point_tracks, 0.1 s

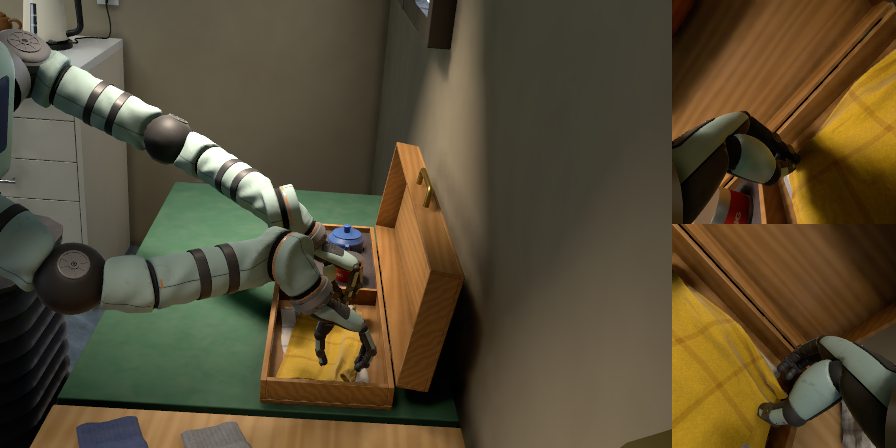R 8 210 1152, -8 91 40, 100 8 3, 41, tips 13 13 104, 18 66 105, 4 66 105. L 15 135 1337, 6 91 40, -100 6 2, 0, tips 10 -39 102, 19 -41 105, 2 -43 105. Base. Camera 1483, 8 -91 -40
0: (347.2, 290.7, 1.104)
1: (320.6, 357.8, 1.151)
2: (359.9, 360.5, 1.153)
3: (0.013, 0.013, 0.104)
4: (0.018, 0.066, 0.105)
5: (0.004, 0.066, 0.105)
10: (339.1, 237.6, 1.289)
11: (337.5, 298.7, 1.337)
12: (348.7, 298.1, 1.337)
13: (0.010, -0.039, 0.102)
14: (0.019, -0.041, 0.105)
15: (0.002, -0.043, 0.105)
base: (0.000, 0.000, 0.000)

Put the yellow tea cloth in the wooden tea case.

0: (346.9, 291.3, 1.105)
1: (320.3, 358.3, 1.151)
2: (359.6, 361.0, 1.153)
13: (0.010, -0.038, 0.102)
14: (0.020, -0.041, 0.105)
15: (0.002, -0.042, 0.105)
